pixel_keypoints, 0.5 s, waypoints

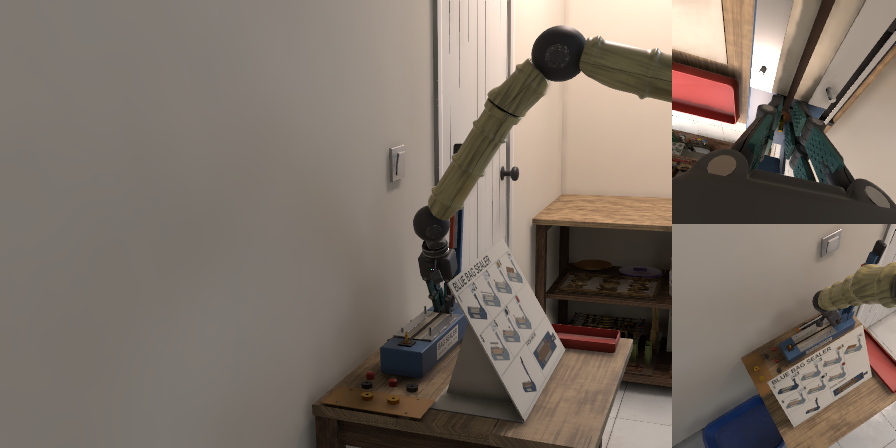R 269 196 2055, 19 85 48, -89 -5 45, 15. Base. Camera 691, -3 -98 -19

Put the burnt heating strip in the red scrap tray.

R600557500610617502603615498 B500500500
